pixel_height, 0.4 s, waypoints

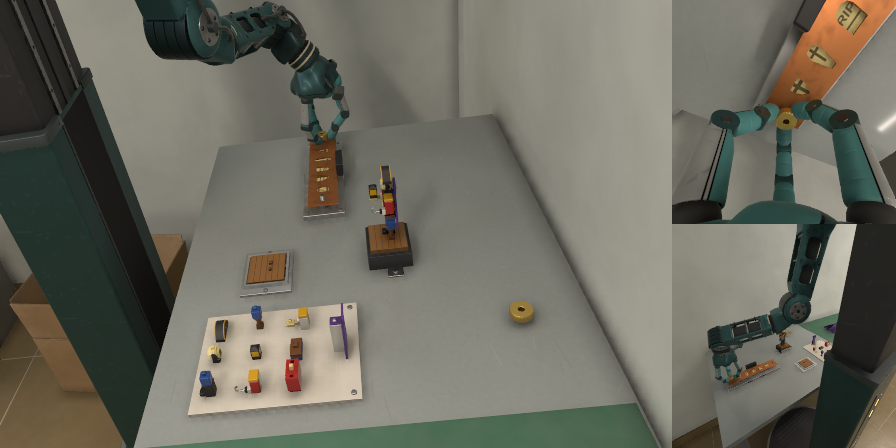R -100 579 1126, -1 100 0, -100 -1 0, 17, tips 0 -15 152, 16 9 152, -15 9 152. Base. Camera 622, -7 58 81, 99 12 0

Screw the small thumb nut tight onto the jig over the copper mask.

R322133043499606500485t499519489i475487484m526484482 B500500500
